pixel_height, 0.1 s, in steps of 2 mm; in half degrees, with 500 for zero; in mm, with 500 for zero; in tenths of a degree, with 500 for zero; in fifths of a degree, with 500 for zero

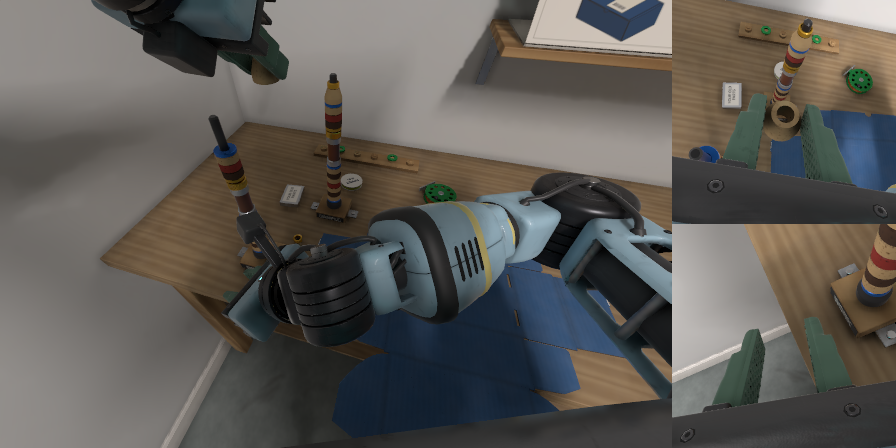R -142 359 189, -66 65 38, 49 0 87, 33. L -78 93 308, 28 64 72, 93 0 -36, 28. Base. Head -6 49. Camera 1258, 0 75 66, 100 0 0

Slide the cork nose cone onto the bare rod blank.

R242285450500500500500 L261061583500500500497 B488504552 E500500
